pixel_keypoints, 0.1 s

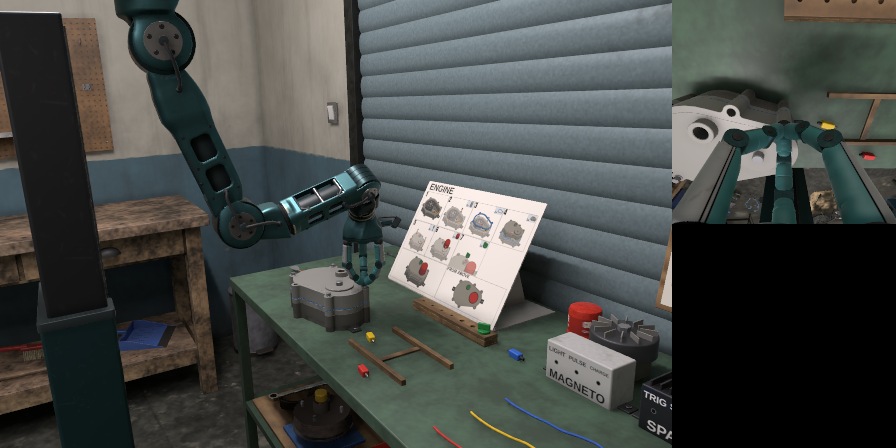R 65 125 1233, 5 97 23, -3 23 -97, 0, tips 0 -8 151, 6 4 151, -7 4 151. Base. Camera 520, -5 -97 -24

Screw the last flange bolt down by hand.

R525509501528583500524587502t500510496i487493494m512493494 B500500500
